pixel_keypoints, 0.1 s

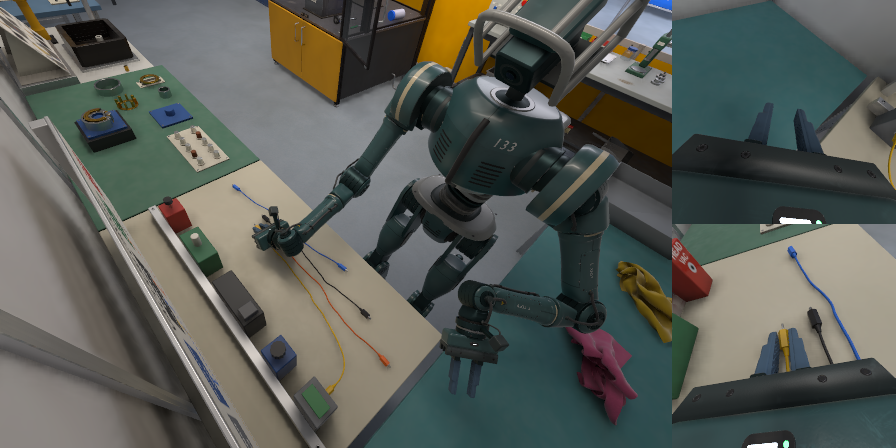R -260 15 1013, -63 -19 76, 73 -48 49, 14. L 280 366 665, -18 98 -5, -98 -18 2, 31. Base. Camera 855, 10 -61 -79

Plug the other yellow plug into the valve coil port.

R447511497427502500432498493 L632663500
